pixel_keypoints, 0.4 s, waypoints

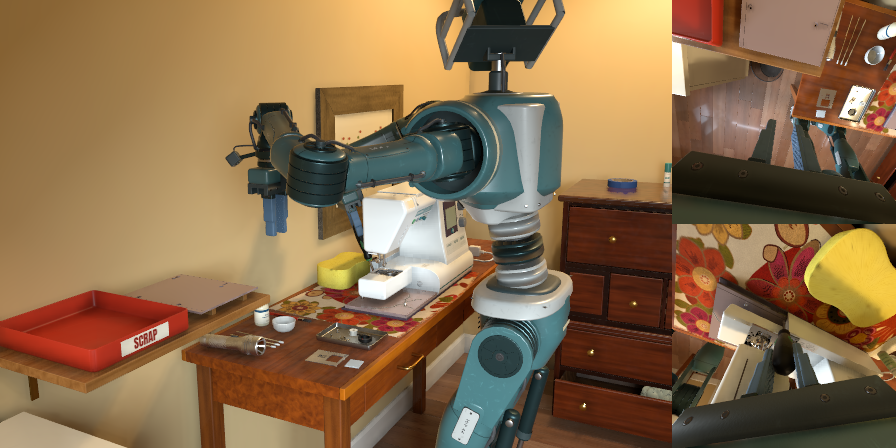R 65 19 1959, 34 92 18, -21 -12 97, 25. L -116 8 1324, 1 98 21, 51 -19 84, 23. Base. Camera 1382, -2 -98 -21

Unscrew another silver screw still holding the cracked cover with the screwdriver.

R507451500523509507520510493 L438413500 B500500500
